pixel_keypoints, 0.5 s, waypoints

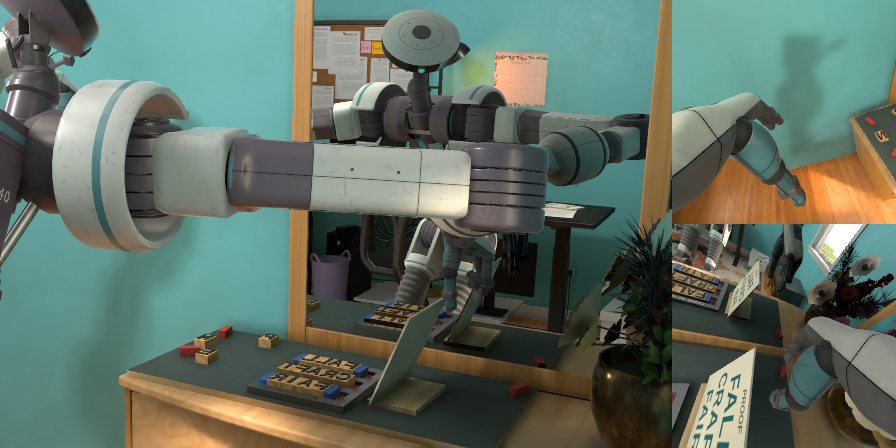R 257 148 1649, -6 98 21, 77 -9 64, 39, tips 21 17 153, 21 99 154, 8 54 93. L -601 -184 1879, -3 98 17, -25 16 -95, 119, tips 22 14 152, 30 -130 154, 6 -130 154. Camera 649, 3 -98 -17

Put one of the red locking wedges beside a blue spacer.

R685620532672709530689701529t500500500i500500500m500500500 L233297500
